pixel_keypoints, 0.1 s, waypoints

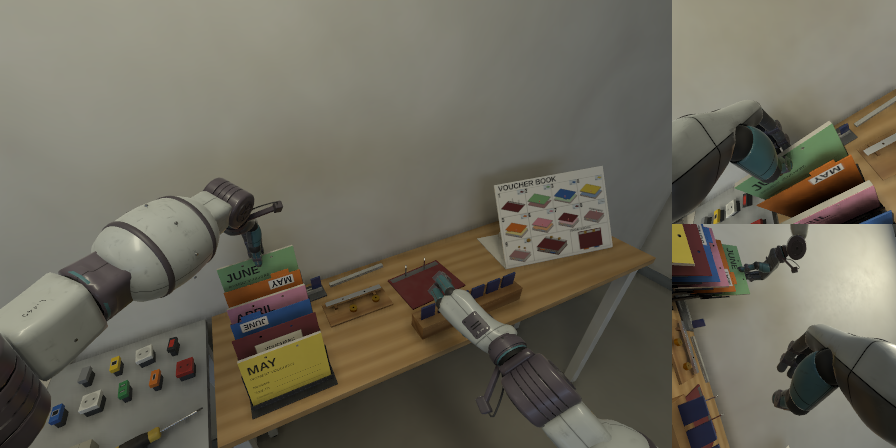R 266 160 727, 18 -17 97, -72 -69 1, 33, tips 22 32 154, 33 85 155, 9 85 154. L -216 94 866, 12 87 48, 33 42 -84, 3, tips 22 -48 152, 33 -72 153, 10 -70 154. Base. Camera 822, -10 -83 -55

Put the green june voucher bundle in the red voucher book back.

R579647535599605502576586515t500499500i500500500 L401447462414513461414510454t502474489i498511495m498515493 B500500500
